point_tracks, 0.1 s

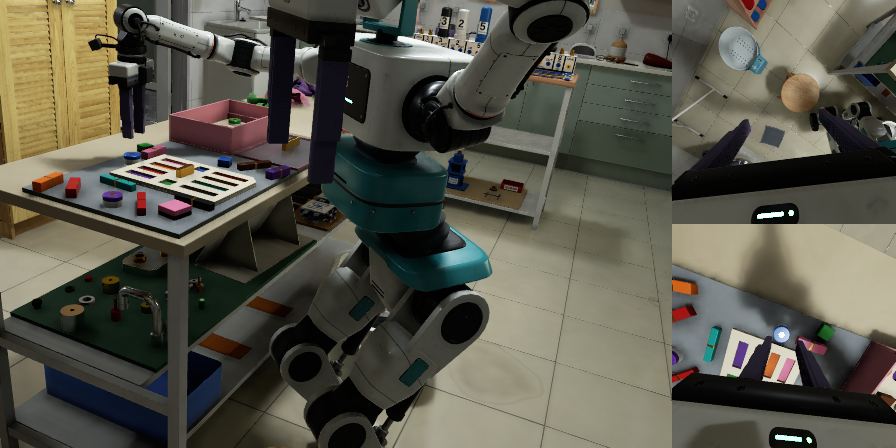R -490 -227 1493, -10 92 39, 20 -36 91, 45. L -41 -79 658, -10 92 38, -38 -39 84, 128. Base. Camera 508, 10 -92 -38
0: (131.4, 79.8, 1.447)
1: (126.0, 132.6, 1.463)
2: (139.4, 126.6, 1.522)
10: (306.3, 32.8, 0.612)
11: (275.9, 130.7, 0.720)
12: (321.7, 171.4, 0.596)
base: (0.000, 0.000, 0.000)

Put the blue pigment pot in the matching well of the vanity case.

0: (130.1, 88.5, 1.450)
1: (124.1, 141.0, 1.467)
2: (137.9, 134.8, 1.526)
10: (306.5, 32.7, 0.612)
11: (276.0, 130.5, 0.720)
12: (321.9, 171.3, 0.596)
